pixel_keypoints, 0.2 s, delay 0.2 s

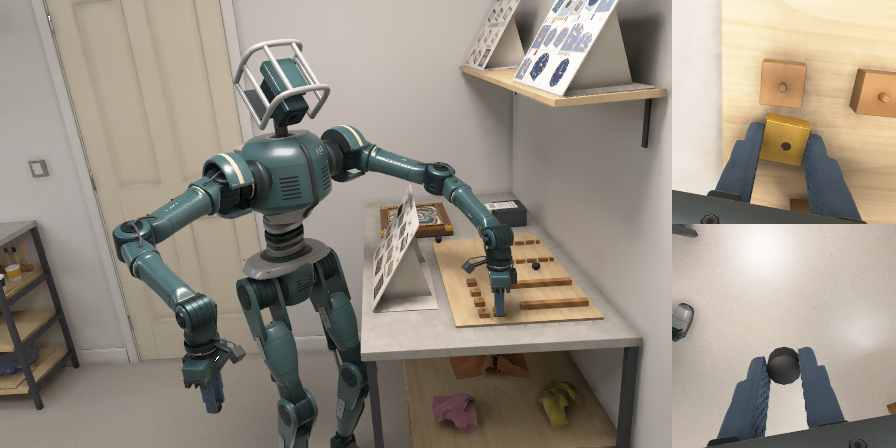R -250 368 1095, 10 94 33, -24 34 -91, 23. L 449 230 1454, 11 94 33, 19 -34 92, 31. Base. Camera 770, -11 -94 -33

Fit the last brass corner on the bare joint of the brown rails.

R369689500383755496376772504 L660527513657582510662592516 B500500500
